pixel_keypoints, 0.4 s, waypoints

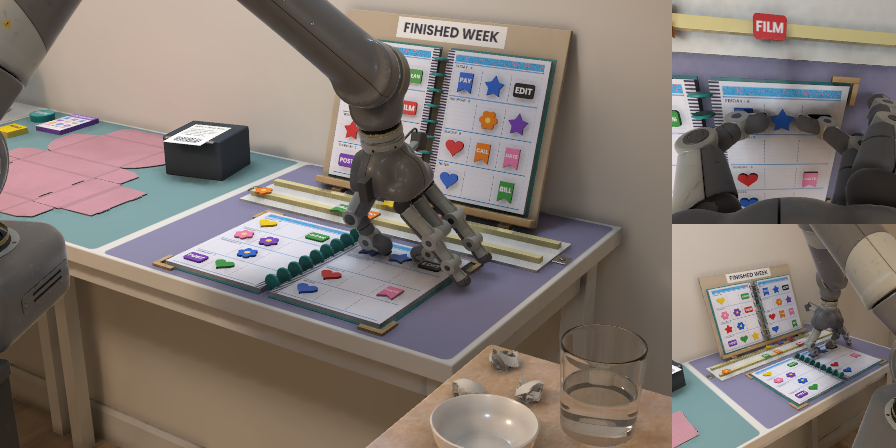R 96 43 1462, 18 86 48, 81 15 -57, 33, tips 0 -31 158, 30 112 167, 0 25 160, -30 111 167. Base. Camera 589, -2 -93 -36

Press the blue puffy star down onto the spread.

R570422500561539488596546485t500499500i500511491m500505500r500512491 B500500500
